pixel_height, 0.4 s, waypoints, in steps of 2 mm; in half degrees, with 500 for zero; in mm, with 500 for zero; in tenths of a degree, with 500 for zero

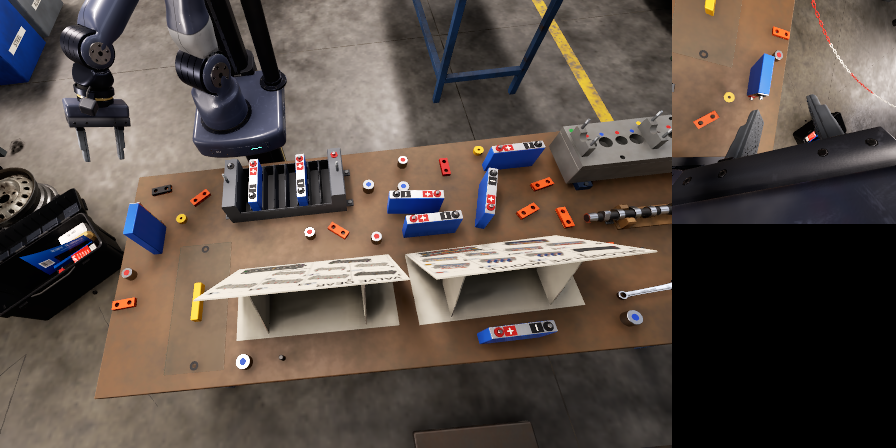R -574 598 490, -28 82 -50, -72 -52 -45, 56. Base. Camera 1756, -6 90 44, 100 7 0

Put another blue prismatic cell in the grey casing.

R121178537479519460500
